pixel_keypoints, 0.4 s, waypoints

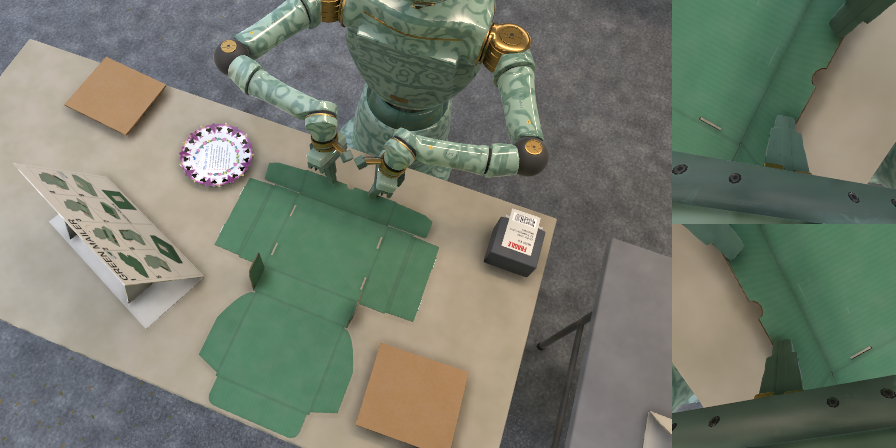R -12 -124 1521, 11 65 75, -59 65 -47, 0. L 98 -80 1504, -31 49 82, 11 -83 54, 0. Base. Camera 2140, 1 -41 -91

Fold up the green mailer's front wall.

R488383498496429498489438496 L552418497535451498536464495
